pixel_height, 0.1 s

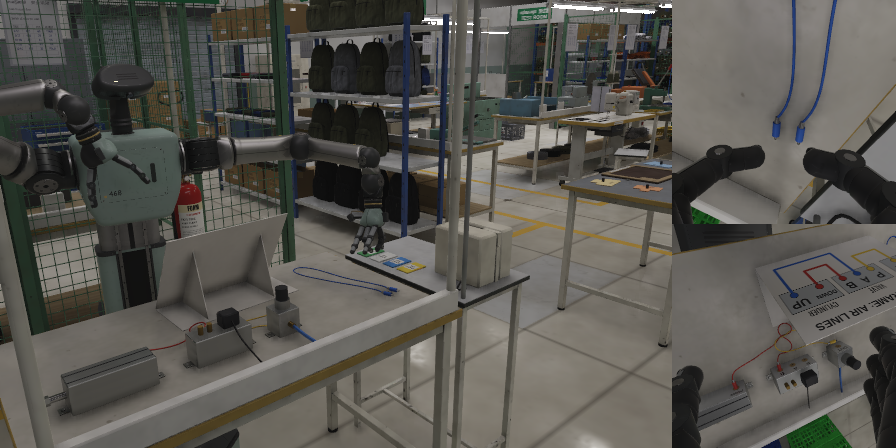R -604 334 1467, 30 94 17, 82 -35 46, 126, tips 0 -75 145, 23 74 147, 0 74 147, -23 74 147. L 112 625 1718, 0 97 -25, 53 21 82, 26, tips 0 23 129, 23 -103 129, 0 -21 131, -23 -103 129. Base. Camera 754, -1 29 96, 100 2 0

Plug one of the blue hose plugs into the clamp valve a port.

R118188420 L373252127500500500501t500500500i500500500m500500500r500500500 B500500500
